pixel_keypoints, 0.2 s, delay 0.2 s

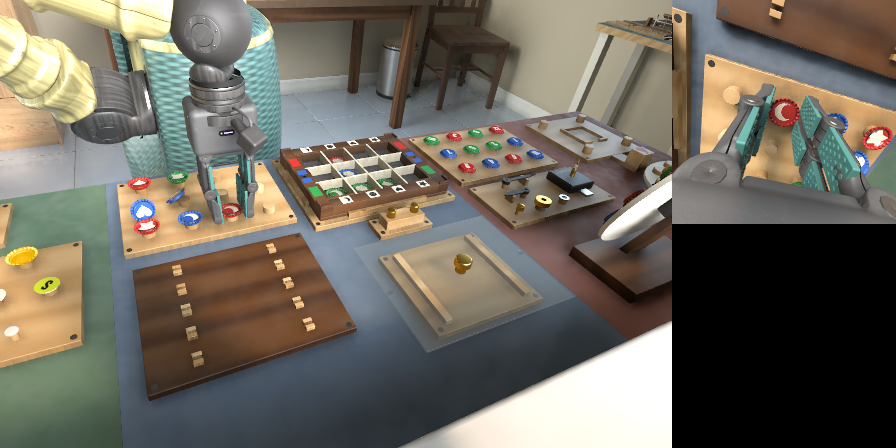R -150 -33 601, -7 79 61, -91 21 -37, 30. Camera 381, 7 -79 -61

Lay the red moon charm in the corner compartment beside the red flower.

R399302498422423497390431500
